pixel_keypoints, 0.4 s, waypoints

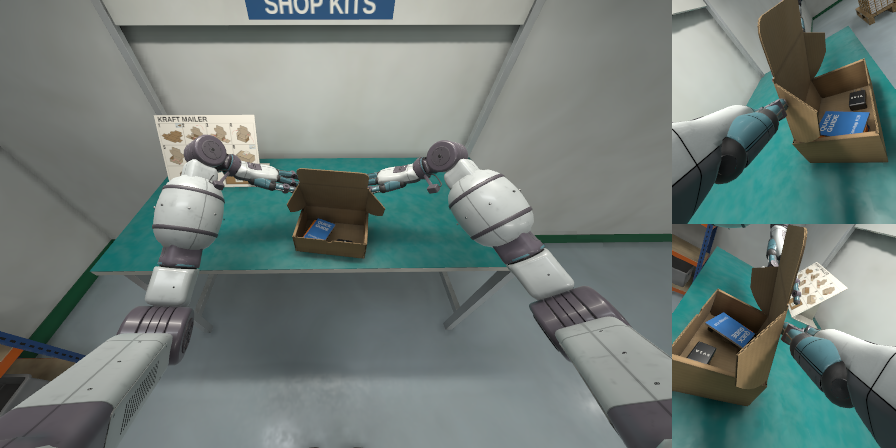R 165 -78 788, -9 61 79, -89 -40 20, 35, tips 72 128 92, 38 177 119, 6 189 126. L -217 -85 786, 9 61 79, -90 40 -20, 34, tips 72 -128 92, 37 -175 123, 6 -189 126. Base. Head 0 48. Camera 1457, 0 -67 -74

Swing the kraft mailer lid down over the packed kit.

R568425504566470502548459505t500500500i500500500m500500500 L424422501429465504442458500t500500500i500500499m500500501 B500500500 E500499
